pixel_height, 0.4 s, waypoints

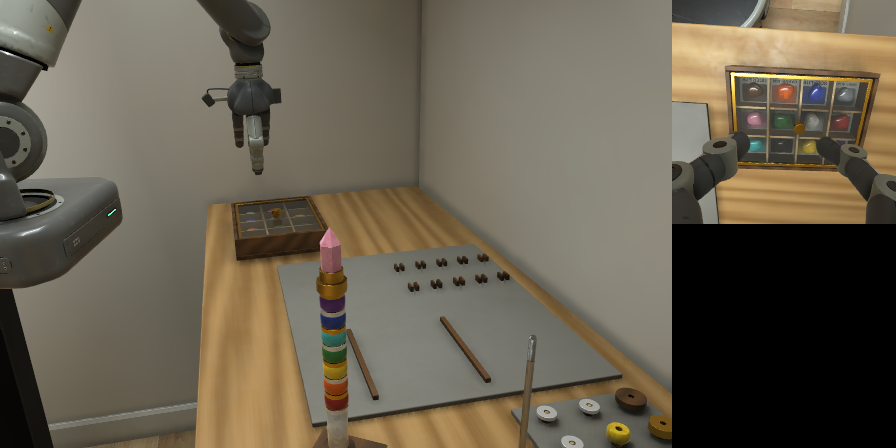R -189 286 1217, 0 100 1, -20 -1 98, 65, tips 0 -46 176, 30 125 157, 0 43 178, -30 125 157. Base. Camera 486, -1 35 94, 100 3 0

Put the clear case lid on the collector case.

done
